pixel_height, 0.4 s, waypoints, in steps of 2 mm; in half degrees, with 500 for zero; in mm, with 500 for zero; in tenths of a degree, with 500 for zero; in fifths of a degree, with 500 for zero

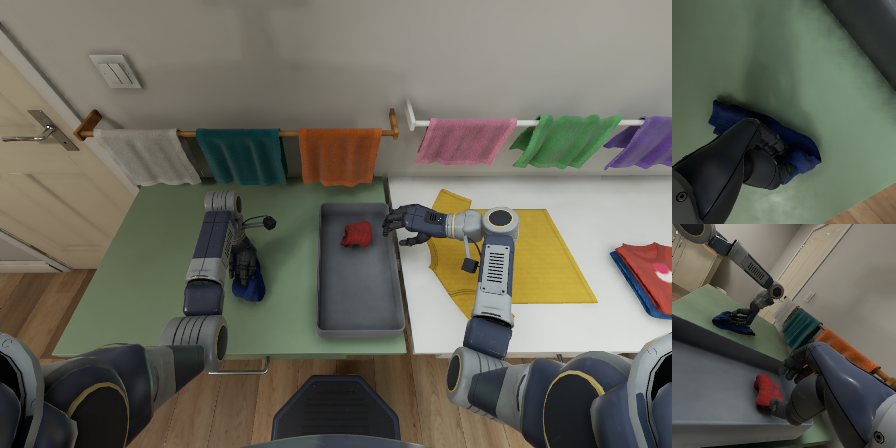R 154 606 380, -44 88 17, -82 -47 33, 37, tips 15 21 124, 21 73 125, 4 73 125, -13 73 122, -28 76 109. L -249 716 306, -4 61 -79, -4 -79 -61, 1, tips 15 -39 124, 21 -56 125, 3 -55 125, -13 -50 122, -28 -51 110. Base. Head 0 55. Camera 1559, 0 82 57, 100 0 0

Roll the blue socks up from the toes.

R394236476500500500501t500500500i500499500m500500500r500500500l500499500 L246280419509500500499t501500500i500500499m500499500r500493500l500491500 B500500500
